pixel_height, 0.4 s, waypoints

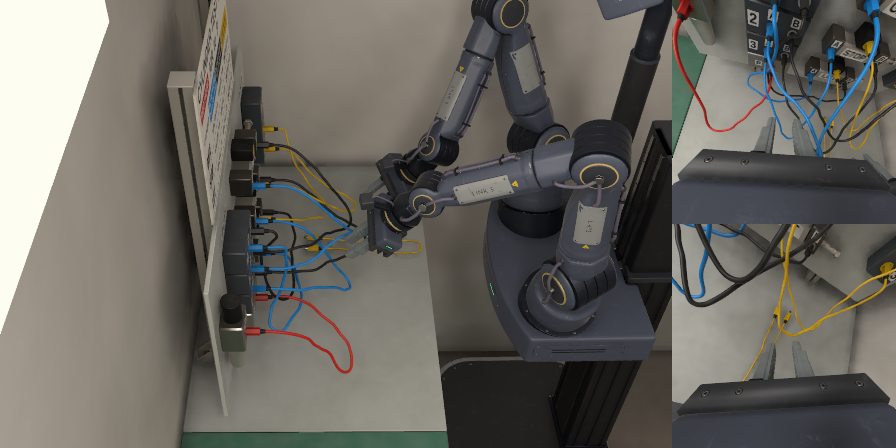R 83 1310 1389, -63 77 9, -39 -41 83, 23. L 37 1197 1138, -62 77 15, -2 -20 98, 24. Base. Camera 1466, 0 71 71, 100 0 0

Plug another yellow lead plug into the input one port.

R349219056467519503500 L376246196487500493500 B500500500
